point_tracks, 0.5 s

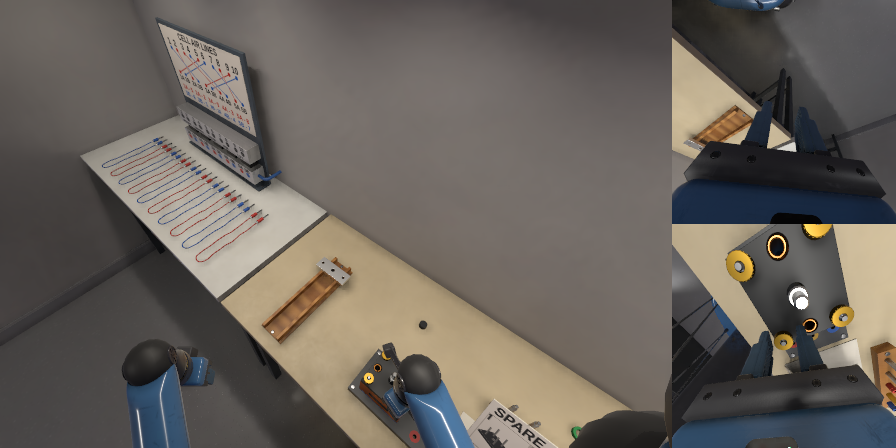R 151 426 739, 0 67 75, 84 -40 36, 35. L -308 349 714, 1 52 85, -100 0 1, 34. Base. Camera 1765, 0 -67 -74
0: (407.8, 390.5, 0.649)
1: (390.0, 411.4, 0.729)
2: (407.8, 397.2, 0.749)
10: (176.5, 369.5, 0.612)
11: (187.7, 376.2, 0.714)
12: (211.5, 376.2, 0.714)
base: (0.000, 0.000, 0.000)

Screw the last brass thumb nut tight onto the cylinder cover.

0: (407.9, 390.4, 0.650)
1: (390.0, 411.0, 0.730)
2: (408.1, 397.5, 0.748)
10: (176.5, 369.4, 0.612)
11: (187.7, 376.1, 0.715)
12: (211.5, 376.1, 0.714)
